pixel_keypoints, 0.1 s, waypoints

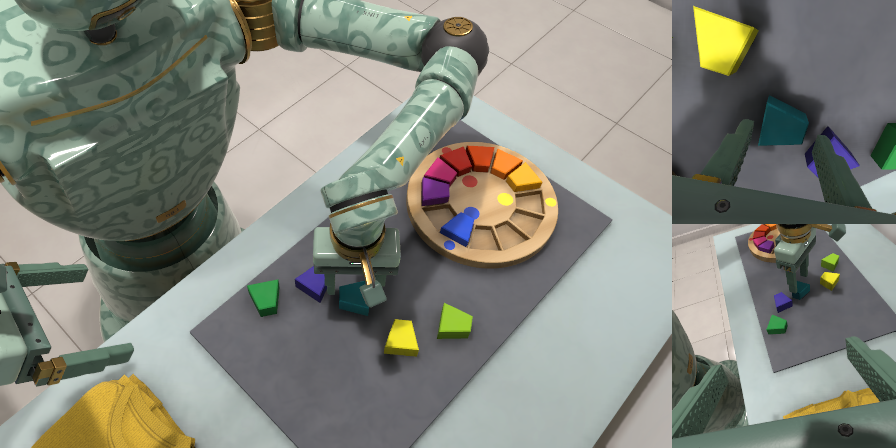R -256 94 646, 64 -1 77, 59 64 -49, 110. L 27 89 877, 0 55 83, -100 -1 1, 56. Base. Camera 1600, 0 -56 -83

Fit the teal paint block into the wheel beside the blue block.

R142653500 L519539526491600522542601522 B500500500
